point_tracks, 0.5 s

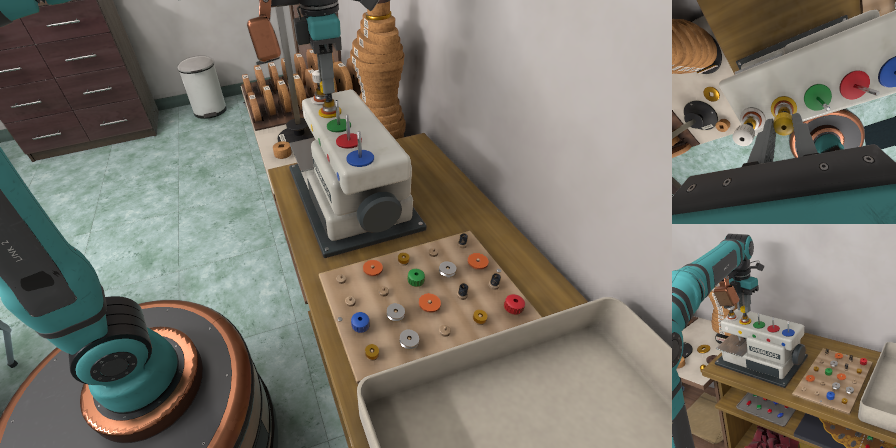R -17 -264 735, 8 73 67, 18 65 -73, 24. Camera 530, -8 -73 -67
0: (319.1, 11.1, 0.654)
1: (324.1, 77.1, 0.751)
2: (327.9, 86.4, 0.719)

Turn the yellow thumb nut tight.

0: (318.9, 11.2, 0.654)
1: (330.5, 80.3, 0.739)
2: (321.1, 83.2, 0.732)
